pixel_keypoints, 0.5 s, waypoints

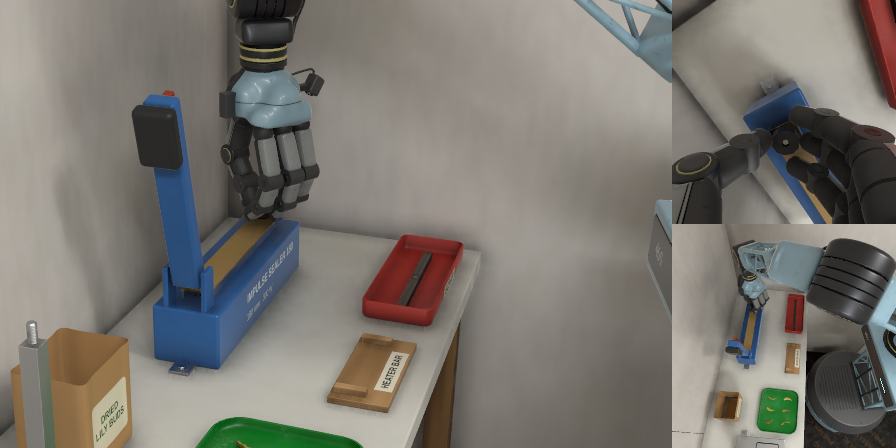R -96 -34 1409, -3 93 38, 68 29 -67, 28, tips 0 -24 176, 30 13 176, 0 27 179, -30 14 176. Base. Camera 1428, 3 -93 -37

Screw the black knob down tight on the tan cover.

R426330499403462485448460513t500492499i500515502m500503499r500514502 B500500500
